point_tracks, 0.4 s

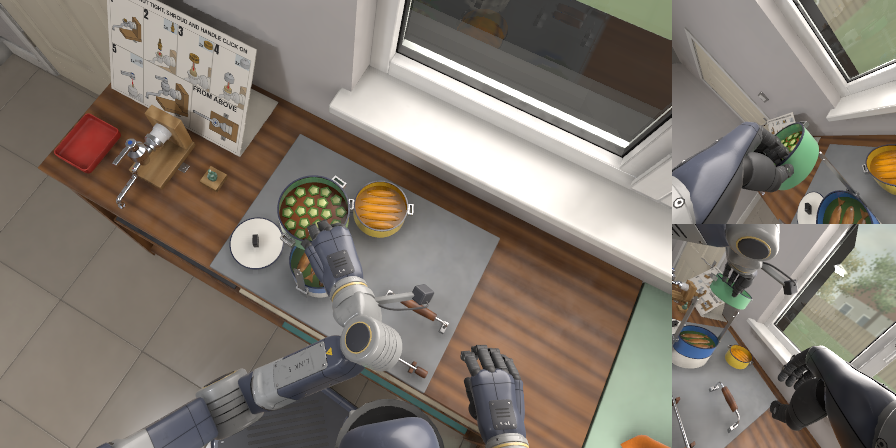R 223 246 833, -3 -13 99, -5 -99 -14, 29, tips 15 25 124, 21 69 125, 4 69 125, -12 70 122, -27 71 109. L -6 30 879, -18 -12 98, 29 94 17, 0, tips 16 -43 123, 21 -57 126, 5 -54 125, -12 -59 121, -27 -52 110. Base. Camera 1175, 1 -33 -94
0: (492.7, 405.4, 0.714)
1: (468.3, 383.7, 0.837)
2: (467.9, 355.7, 0.830)
3: (0.015, 0.025, 0.124)
4: (0.021, 0.069, 0.125)
5: (0.004, 0.069, 0.125)
6: (-0.012, 0.070, 0.122)
7: (-0.027, 0.071, 0.109)
10: (345.1, 252.3, 0.762)
11: (333.0, 245.2, 0.881)
12: (329.7, 234.6, 0.877)
13: (0.016, -0.043, 0.123)
14: (0.021, -0.057, 0.126)
15: (0.005, -0.054, 0.125)
16: (-0.012, -0.059, 0.121)
17: (-0.027, -0.052, 0.110)
base: (0.000, 0.000, 0.000)

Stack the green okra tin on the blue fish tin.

0: (492.7, 405.4, 0.714)
1: (468.3, 383.7, 0.837)
2: (468.0, 355.6, 0.830)
6: (-0.012, 0.069, 0.122)
10: (356.2, 267.5, 0.767)
11: (339.6, 258.7, 0.885)
12: (335.2, 248.7, 0.881)
13: (0.015, -0.075, 0.106)
14: (0.020, -0.032, 0.114)
15: (0.005, -0.044, 0.120)
16: (-0.012, -0.056, 0.120)
